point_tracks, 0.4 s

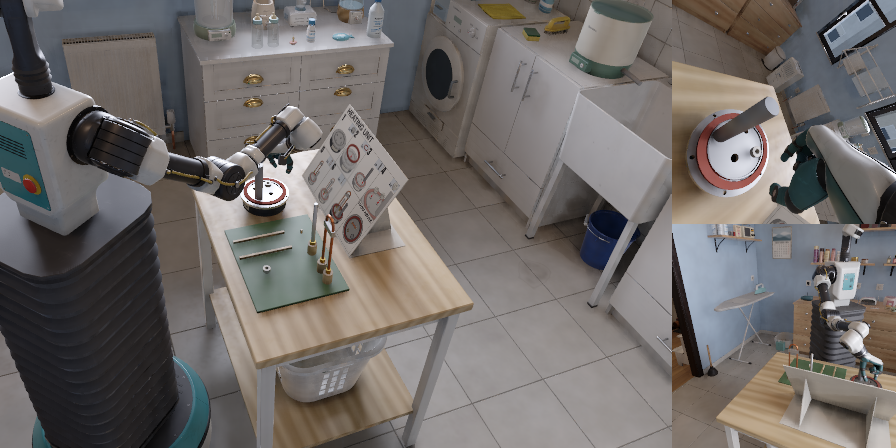R -172 -179 1881, 3 57 82, -84 -43 32, 20, tips 14 22 124, 15 72 126, 7 44 72, -10 41 62, -22 39 57. Base. Camera 1233, 9 -75 -65
0: (276.1, 140.4, 1.782)
1: (285.6, 168.8, 1.874)
2: (275.2, 163.8, 1.887)
3: (0.014, 0.022, 0.124)
4: (0.015, 0.072, 0.126)
5: (0.007, 0.044, 0.072)
6: (-0.010, 0.041, 0.062)
7: (-0.022, 0.039, 0.057)
base: (0.000, 0.000, 0.000)

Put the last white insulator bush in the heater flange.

0: (284.7, 147.9, 1.698)
1: (291.5, 179.9, 1.784)
2: (280.9, 174.2, 1.798)
3: (0.015, 0.022, 0.124)
4: (0.015, 0.071, 0.126)
5: (0.006, 0.044, 0.074)
6: (-0.010, 0.042, 0.065)
7: (-0.021, 0.039, 0.060)
